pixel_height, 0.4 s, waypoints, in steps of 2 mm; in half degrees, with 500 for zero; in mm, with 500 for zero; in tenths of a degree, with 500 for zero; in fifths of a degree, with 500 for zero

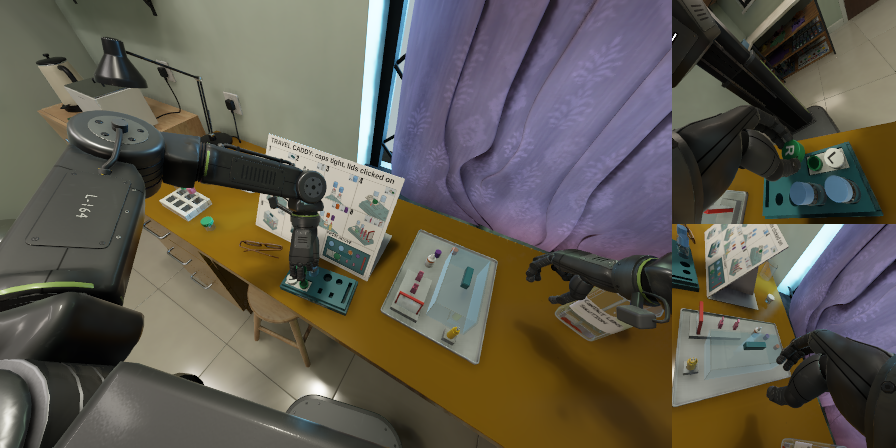R 382 406 202, 0 100 -1, -24 1 97, 31, tips 12 18 104, 20 61 105, 6 61 105, -8 34 55, -18 32 50. L -84 505 300, -1 100 0, 6 0 100, 23, tips 14 -22 104, 21 -58 106, 5 -56 105, -9 -36 47, -18 -35 42. Base. Head 14 49. Camera 1371, 0 75 66, 100 0 0

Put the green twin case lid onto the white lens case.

R544286482501499500499t500499500m500500500r500500500l500499499 L301270427500499499485t502481494i498512497m500509497r500500500l500500500 B500500501 E499500
